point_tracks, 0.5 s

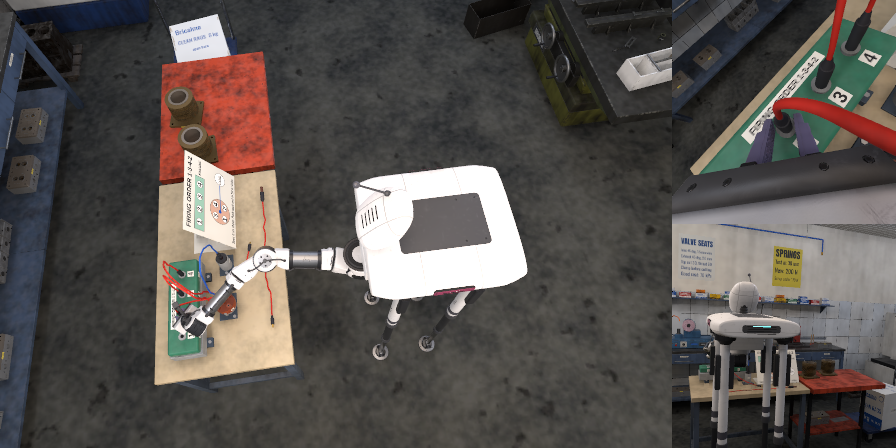R -646 375 1894, -54 -3 84, 54 -78 32, 27. Base. Camera 2018, -3 -42 -91
0: (187.6, 319.2, 1.793)
1: (176.2, 318.0, 1.887)
2: (183.5, 308.4, 1.902)
base: (0.000, 0.000, 0.000)

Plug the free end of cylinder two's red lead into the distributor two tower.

0: (195.8, 318.4, 1.755)
1: (183.9, 319.0, 1.847)
2: (191.3, 308.3, 1.864)
